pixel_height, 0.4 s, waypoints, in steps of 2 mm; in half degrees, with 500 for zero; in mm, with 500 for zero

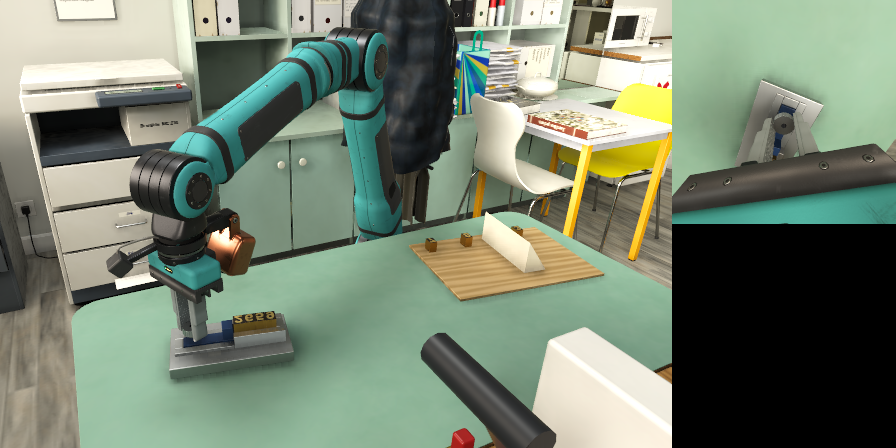R -207 477 648, 1 100 0, -76 0 65, 27. Camera 1353, 1 43 90, 100 -1 0

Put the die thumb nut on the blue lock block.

R192324439500500500491
